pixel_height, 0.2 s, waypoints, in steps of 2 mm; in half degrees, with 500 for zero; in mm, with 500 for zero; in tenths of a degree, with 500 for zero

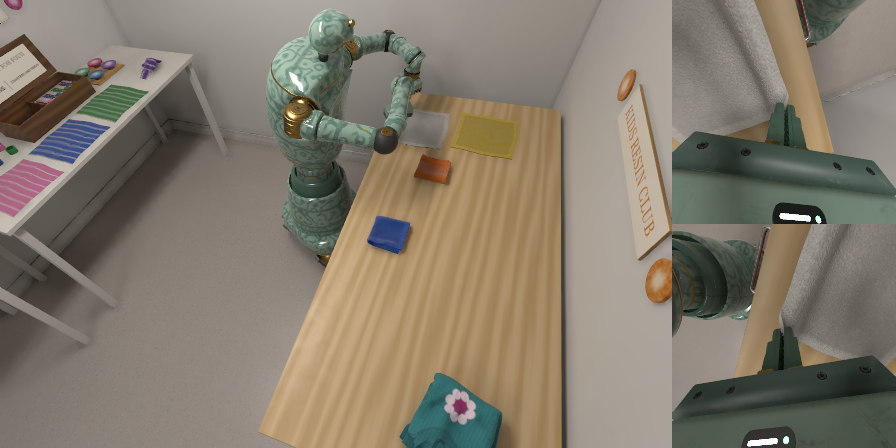R 170 1034 1278, -8 99 8, 97 6 25, 3. L 236 1036 1469, -12 99 -1, -59 -7 81, 3. Base. Camera 1894, -7 80 60, 100 8 0

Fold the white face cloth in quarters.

R397126437504511504498 L407098436500489505499 B500500500
